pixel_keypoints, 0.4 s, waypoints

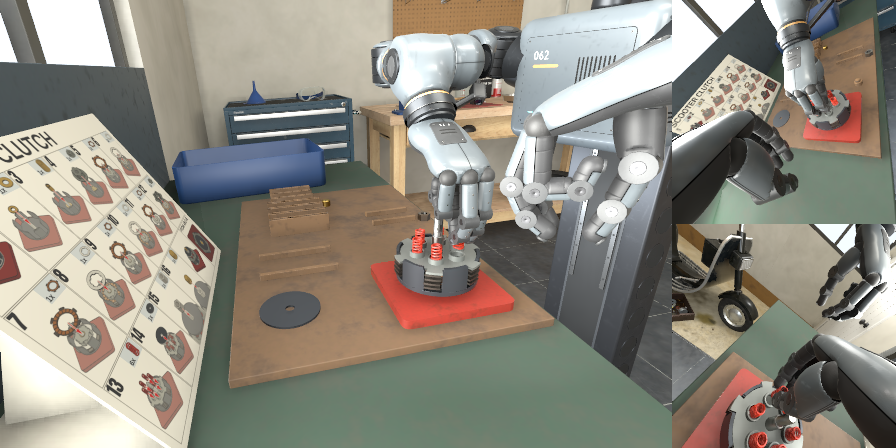R 155 6 478, 6 92 38, 20 36 -91, 3, tips 17 38 124, 25 58 124, 6 57 124, -14 43 56. L 188 -3 303, 5 93 37, 82 17 -55, 16, tips 16 -30 124, 25 -63 125, 6 -63 125, -13 -40 66. Base. Camera 310, -6 -92 -38

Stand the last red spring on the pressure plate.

R628363502618503497625511506t501512496i500494498m500494497r500500500 L765248498765500495705487503t500500500i500498500m500501500r500500500 B500500500
